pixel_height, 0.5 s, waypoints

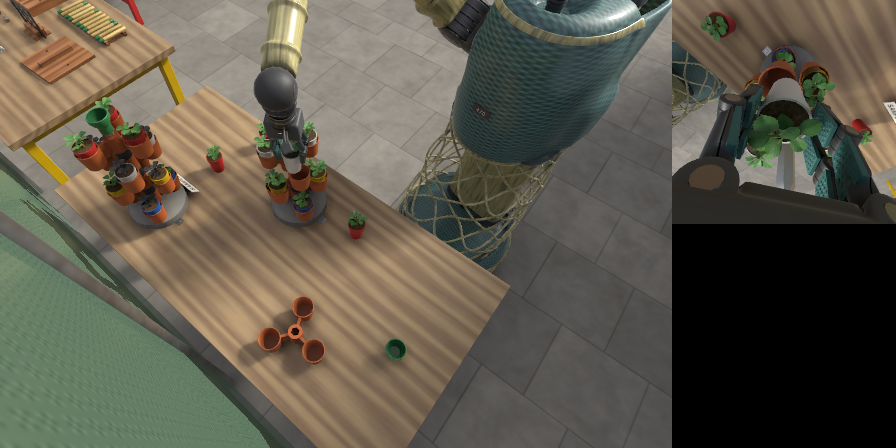R -116 772 670, 2 99 17, -99 0 16, 53. Base. Camera 1129, 0 86 50, 100 0 0

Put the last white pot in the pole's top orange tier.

R295150353500500499499 B500500500
